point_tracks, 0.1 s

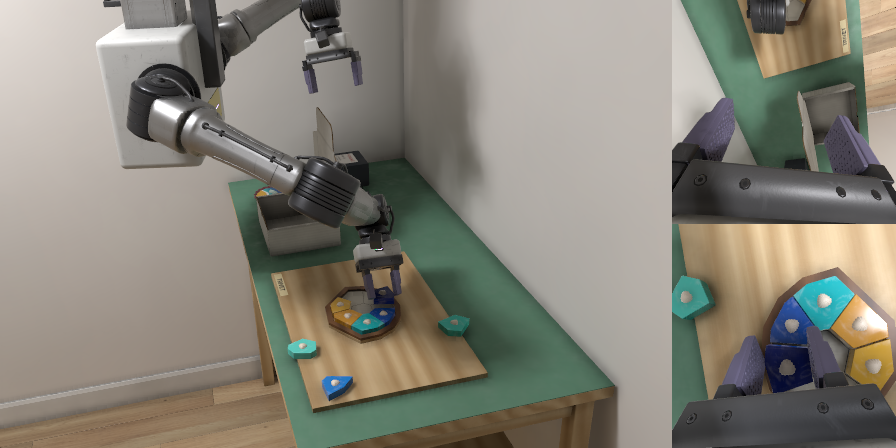R 102 143 1495, 16 97 -19, -98 13 -15, 46. L -2 -309 1548, 18 96 21, -95 11 31, 94. Base. Camera 877, -5 -89 -45
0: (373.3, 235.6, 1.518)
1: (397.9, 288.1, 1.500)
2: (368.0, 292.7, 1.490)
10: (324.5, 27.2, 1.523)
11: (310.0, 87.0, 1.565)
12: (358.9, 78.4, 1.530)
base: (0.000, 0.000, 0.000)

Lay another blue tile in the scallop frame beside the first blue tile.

0: (373.0, 237.8, 1.520)
1: (395.7, 290.6, 1.501)
2: (369.6, 294.5, 1.492)
10: (324.4, 27.3, 1.523)
11: (310.0, 87.1, 1.565)
12: (358.9, 78.5, 1.530)
